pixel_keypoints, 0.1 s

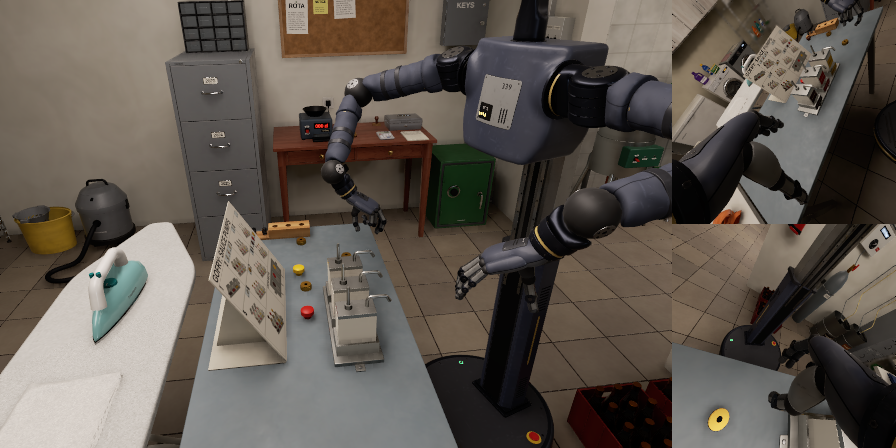R 102 14 1417, 3 88 47, 99 5 -16, 46, tips 15 16 124, 23 78 125, 6 78 125, -10 40 66, -21 39 59. L 287 128 777, 2 89 46, 87 21 -45, 96, tips 15 12 123, 21 -106 124, 4 -106 125, -13 -107 122, -28 -104 102. Base. Camera 807, -2 -89 -46

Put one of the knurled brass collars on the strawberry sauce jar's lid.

R520469529510515533531522522t500500500i500500500m500500500r500500500l500500500 L672521501695624500628595501 B500500500
